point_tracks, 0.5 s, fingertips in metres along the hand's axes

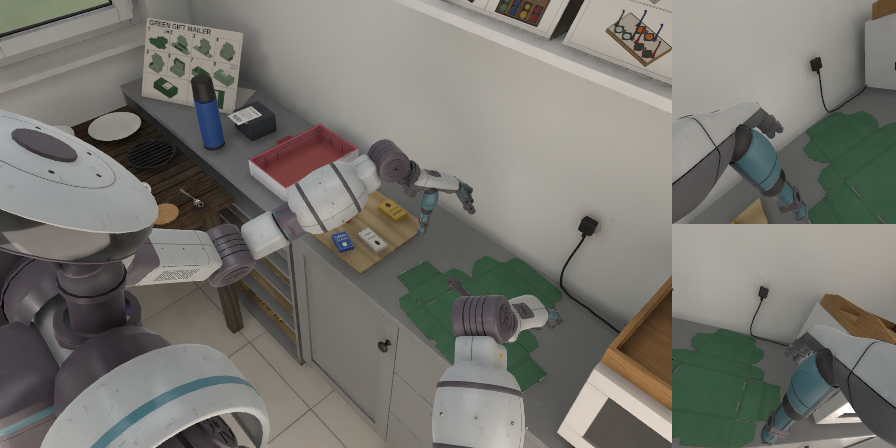R 371 228 1155, 9 55 83, 93 -35 14, 119, tips 21 -14 152, 30 130 154, 6 130 155. L 288 -16 1437, 23 76 60, -90 40 -16, 119, tips 22 14 152, 30 -130 154, 6 -130 154. Base. Camera 1958, -1 -72 -69
0: (522.3, 307.3, 1.055)
1: (481.8, 344.0, 1.146)
2: (540.1, 318.8, 1.164)
3 thumb: (0.021, -0.014, 0.152)
4 index: (0.030, 0.130, 0.154)
5 middle: (0.006, 0.130, 0.155)
10: (439.5, 179.6, 1.365)
11: (421.7, 227.6, 1.426)
12: (467.9, 206.3, 1.448)
13 thumb: (0.022, 0.014, 0.152)
14 index: (0.030, -0.130, 0.154)
15 middle: (0.006, -0.130, 0.154)
base: (0.000, 0.000, 0.000)

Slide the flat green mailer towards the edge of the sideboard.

0: (509.7, 292.4, 1.089)
1: (472.3, 328.0, 1.183)
2: (531.8, 307.3, 1.192)
10: (439.4, 179.6, 1.365)
11: (421.7, 227.6, 1.425)
12: (467.9, 206.3, 1.447)
